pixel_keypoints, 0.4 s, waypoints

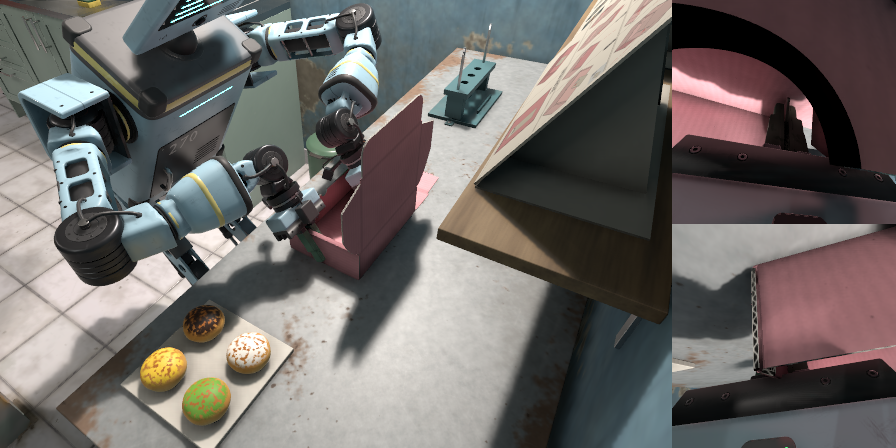R -29 59 876, 50 81 31, 56 -57 60, 9. L 125 -54 1001, 59 72 37, 35 -64 68, 2. Camera 657, -3 -74 -67

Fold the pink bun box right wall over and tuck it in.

R456485519484560521491550517 L523413512554468508553474513
